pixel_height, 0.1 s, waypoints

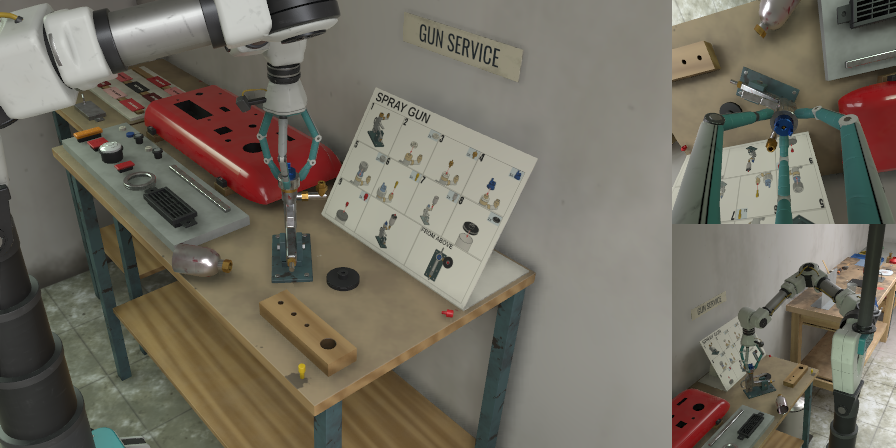R -91 655 1183, 0 100 -1, 7 1 100, 35, tips 0 -24 199, 20 13 199, -21 12 199. Base. Camera 814, 0 54 84, 100 0 0

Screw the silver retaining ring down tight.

R287177159501575500485t500516496i480487493m521488493 B500500500
